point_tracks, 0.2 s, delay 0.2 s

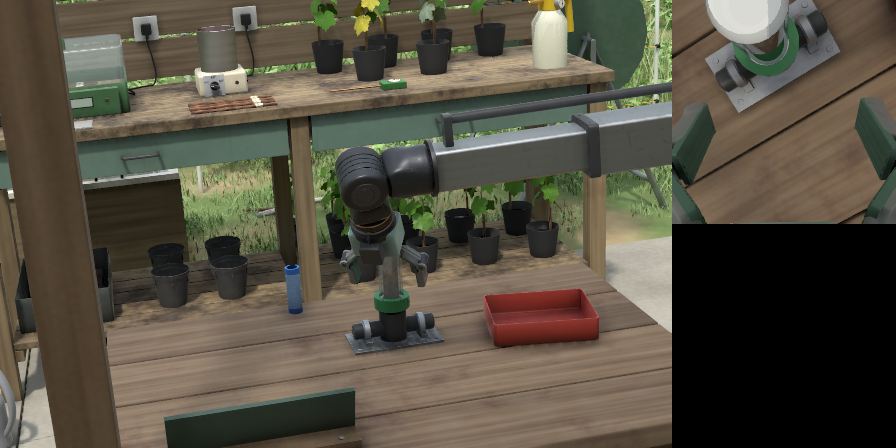R 84 89 1764, 21 67 71, 95 2 -30, 96. Base. Camera 770, -7 -95 -31
0: (374.4, 228.1, 1.679)
1: (353.1, 277.8, 1.782)
2: (424.3, 280.7, 1.746)
base: (0.000, 0.000, 0.000)

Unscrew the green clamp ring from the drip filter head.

0: (327.8, 236.4, 1.705)
1: (337.3, 273.9, 1.822)
2: (390.5, 289.2, 1.743)
